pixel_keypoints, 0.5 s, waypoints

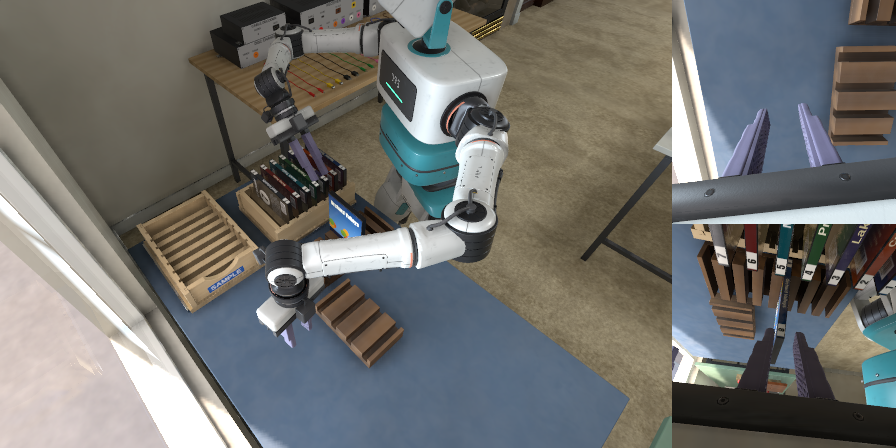R -47 -137 1030, 46 85 26, 73 -53 43, 25. L -79 229 807, 1 64 77, 65 -59 49, 38. Base. Camera 1693, -1 -64 -77

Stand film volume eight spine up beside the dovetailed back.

R478416533491480528504468527 L457619500471645500452675500 B500500500
